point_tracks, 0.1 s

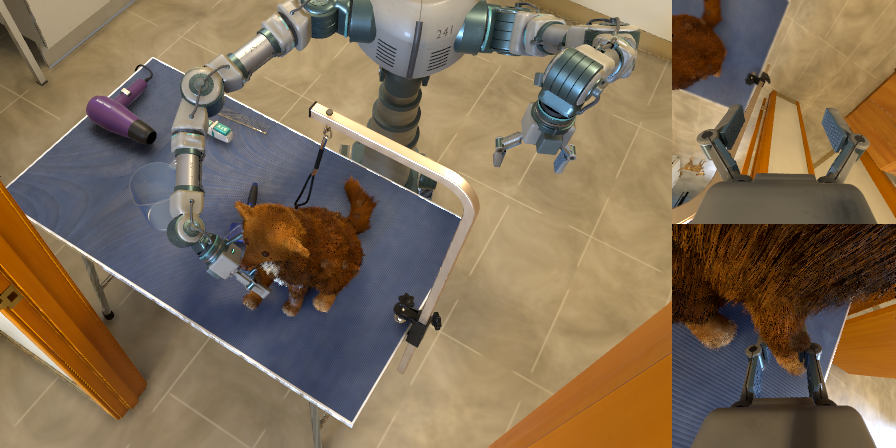R -167 141 1399, 72 58 37, 6 48 -87, 29. L 339 -104 1084, -5 52 86, 99 11 -1, 96. Base. Camera 1334, 5 -52 -85
0: (220.9, 255.2, 1.354)
1: (262.8, 278.7, 1.420)
2: (261.8, 290.9, 1.377)
10: (549.0, 119.7, 0.981)
11: (558.2, 167.8, 1.083)
12: (493.1, 160.8, 1.085)
base: (0.000, 0.000, 0.000)

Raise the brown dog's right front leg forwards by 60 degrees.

0: (220.9, 252.9, 1.343)
1: (260.4, 281.3, 1.406)
2: (260.2, 291.3, 1.362)
10: (549.5, 119.6, 0.981)
11: (558.6, 167.8, 1.083)
12: (493.5, 160.8, 1.085)
